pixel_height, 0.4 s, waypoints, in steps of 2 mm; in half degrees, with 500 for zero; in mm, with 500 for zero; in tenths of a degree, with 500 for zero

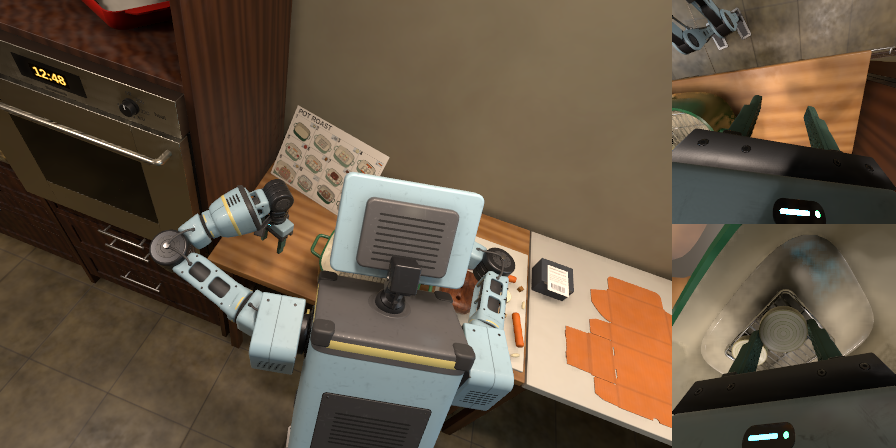R 346 1155 769, 1 100 0, 64 -1 -77, 62. L -41 1051 752, -5 100 -6, -76 0 65, 60. Base. Camera 2081, 12 77 63, 99 -15 0

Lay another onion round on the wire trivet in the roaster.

R380270448500500501515 L271242515
